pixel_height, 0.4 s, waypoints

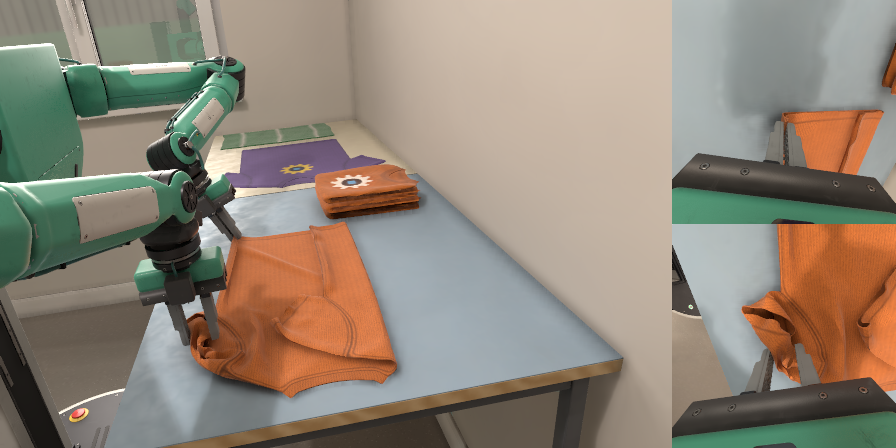R -233 396 561, 4 100 2, 98 -4 19, 30. L -255 401 912, 41 91 9, 91 -42 8, 3. Base. Camera 428, -4 40 92, 100 9 0

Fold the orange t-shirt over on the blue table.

R193332032499505503515 L233233027500500500497
